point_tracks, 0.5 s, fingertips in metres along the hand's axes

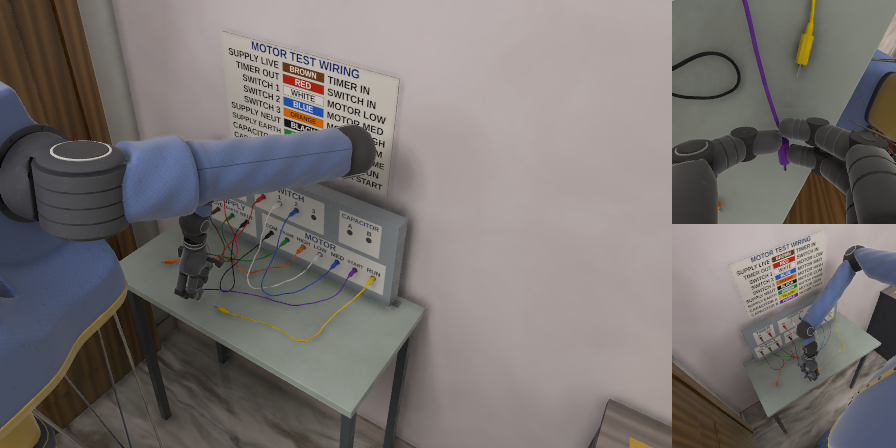R -406 195 1600, -13 77 63, -31 57 -76, 0, tips 0 -14 158, 15 4 159, -15 14 161. Camera 1178, 3 -79 -61
0: (194.6, 259.9, 1.525)
1: (197.4, 287.5, 1.608)
2: (193.9, 292.2, 1.593)
3 thumb: (0.000, -0.014, 0.158)
4 index: (0.015, 0.004, 0.159)
5 middle: (-0.015, 0.014, 0.161)

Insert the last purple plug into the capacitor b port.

0: (196.9, 254.9, 1.513)
1: (199.7, 283.0, 1.596)
2: (196.0, 287.5, 1.581)
3 thumb: (0.000, -0.001, 0.150)
4 index: (0.015, -0.006, 0.153)
5 middle: (-0.015, 0.001, 0.154)
